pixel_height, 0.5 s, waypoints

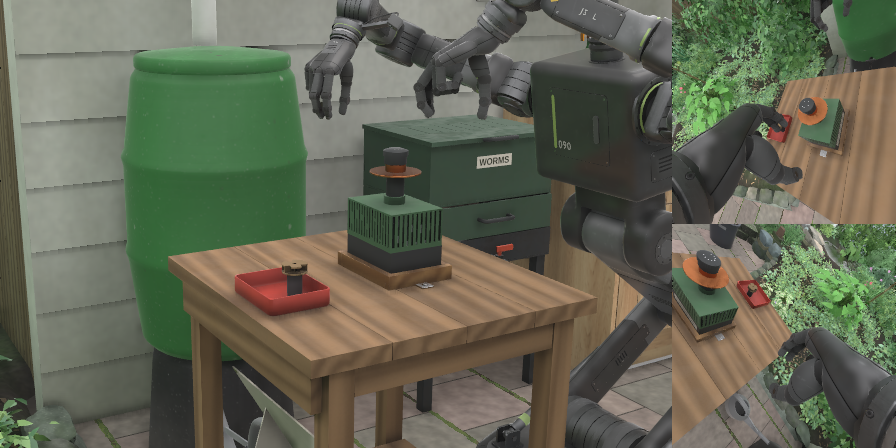R -3 266 1858, 0 100 0, -57 0 -82, 45, tips 15 17 124, 24 77 125, 6 77 125, -10 40 66, -21 39 60. L 194 217 1524, 0 100 0, 96 1 -29, 70, tips 15 -4 124, 24 -89 125, 6 -89 125, -10 -41 66, -21 -39 59. Base. Camera 519, 0 26 97, 100 -1 0

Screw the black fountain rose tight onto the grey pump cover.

R333109253500500500501t500500500i500500500m500500500l500500500 L481111304500482499499t500500500i500500500m500500500r500500500l500500500 B500500500
